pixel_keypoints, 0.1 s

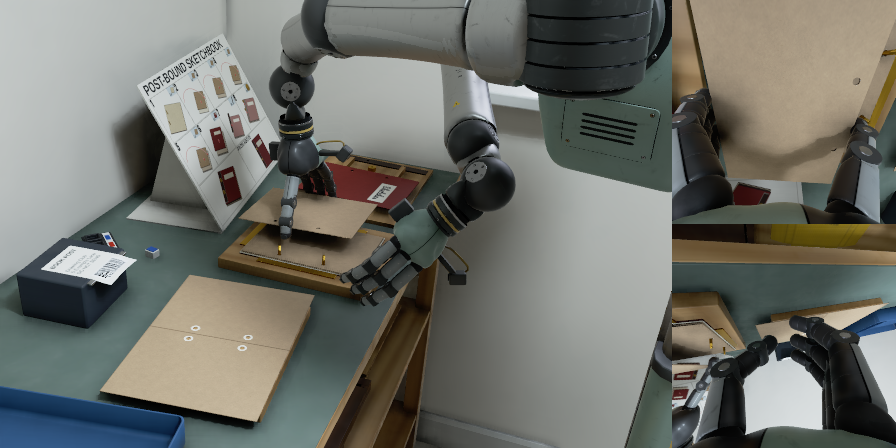R 37 86 1095, -76 60 25, -7 31 -95, 14, tips 0 -17 145, 23 15 147, 0 15 147, -23 15 147. L -56 -20 1334, 8 90 42, -35 42 -84, 126, tips 0 85 139, 23 -82 142, 0 -83 140, -23 -82 142. Base. Camera 654, 5 -89 -46

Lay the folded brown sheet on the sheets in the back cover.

R587512500524578502523592498t500500500i500500500m500500500r500500500 L465402480454524482485471483t500496502i500501500m500500500r500505502 B500500500
